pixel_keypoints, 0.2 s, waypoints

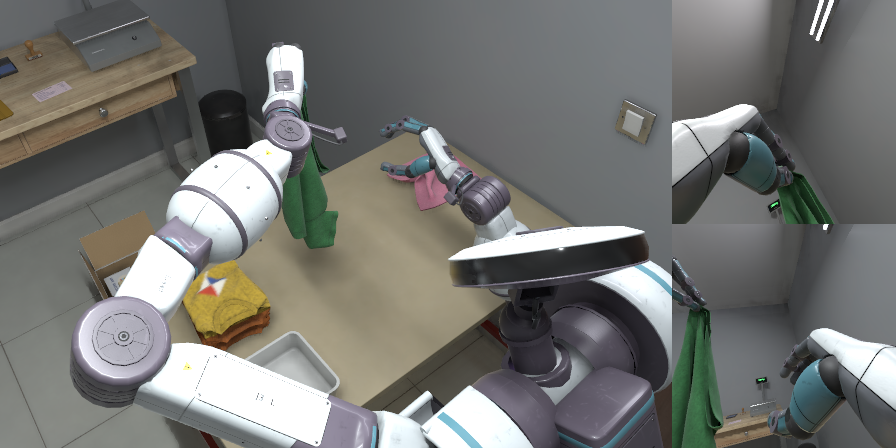R 121 -171 1434, -85 -2 52, 2 -100 -2, 55, tips 22 20 153, 30 96 154, 5 95 154. L -92 -310 1239, -7 -30 95, 10 95 31, 0, tips 20 -47 154, 32 -61 154, 6 -62 155. Base. Camera 1307, -5 -71 -70

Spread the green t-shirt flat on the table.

R594397497542421492546369497t500500500i500500500m500500500 L453272500454273500453258500t505471488i497518492m501511495
